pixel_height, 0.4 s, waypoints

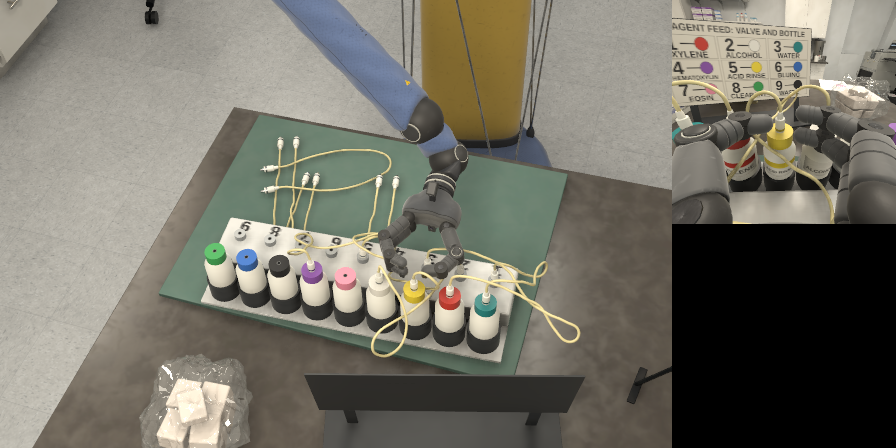R 29 1370 1017, -32 14 -94, -95 3 32, 25, tips 0 -24 158, 15 23 160, -15 24 160. Base. Camera 1548, -6 77 64, 100 8 0

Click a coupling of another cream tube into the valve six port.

R401221206508477468501t500500500i500501500m500500500 B500500500
